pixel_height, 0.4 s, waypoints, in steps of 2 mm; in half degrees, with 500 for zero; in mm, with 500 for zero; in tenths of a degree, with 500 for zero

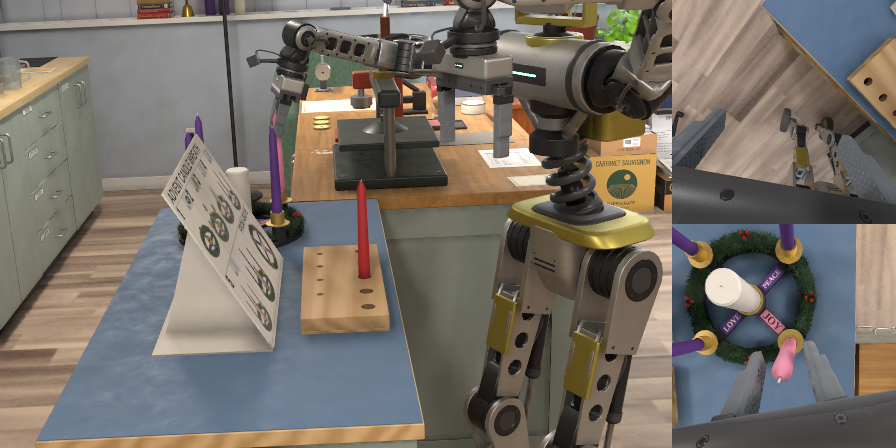R -150 438 2086, -30 95 -7, -21 0 98, 38. L 177 303 1312, 0 100 0, -50 0 87, 110. Base. Camera 1507, -1 30 95, 100 4 0

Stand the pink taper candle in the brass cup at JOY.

R276099567500500500500 B500500500
